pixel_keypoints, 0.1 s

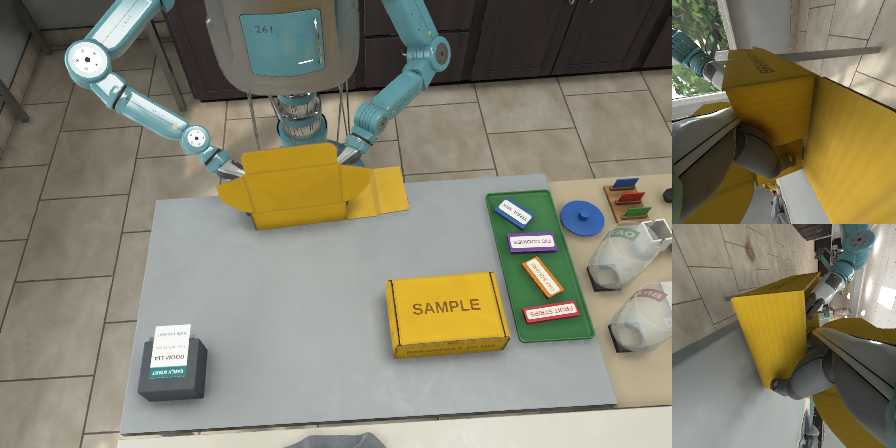R -211 -35 1375, 12 95 30, 99 -14 2, 25, tips 15 37 124, 22 79 125, 4 75 126. L 13 -58 1391, 14 98 12, 99 -14 -1, 0, tips 13 -37 123, 21 -49 125, 4 -48 125. Base. Camera 1950, -5 -53 -84

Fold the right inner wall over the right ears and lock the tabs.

R407409499408480499422477499t500503500i499500500m500497499 L497398505510466506499468506t505461478i497525486m501513492 B500500500
